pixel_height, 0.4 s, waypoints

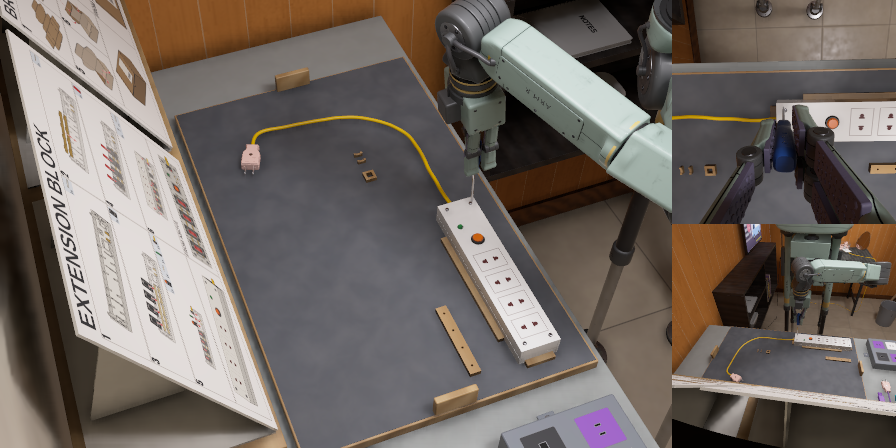R 176 972 950, 11 99 5, 32 2 -95, 14. Base. Camera 1124, -2 76 65, 100 2 0

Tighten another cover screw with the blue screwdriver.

R476156149499526498492 B500500500
